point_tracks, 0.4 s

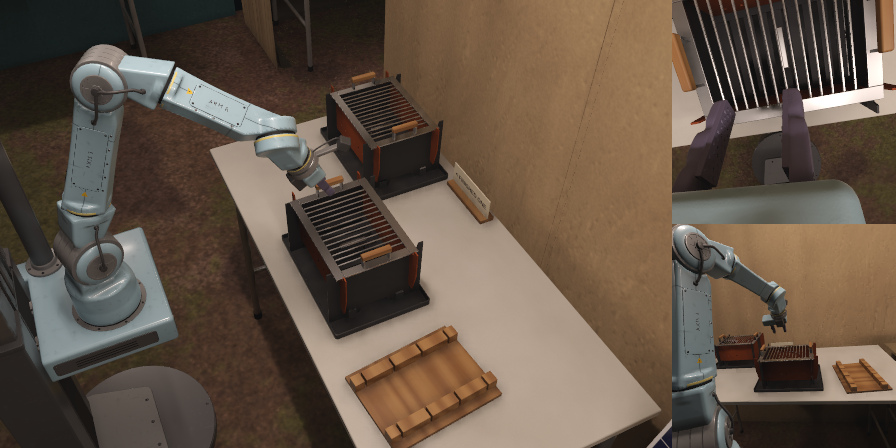R -17 -74 1477, 51 48 72, 41 60 -69, 39. Base. Camera 1300, -2 -70 -72
0: (295.6, 156.9, 1.391)
1: (321.6, 180.1, 1.497)
2: (332.7, 195.9, 1.456)
base: (0.000, 0.000, 0.000)

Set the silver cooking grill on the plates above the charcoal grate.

done
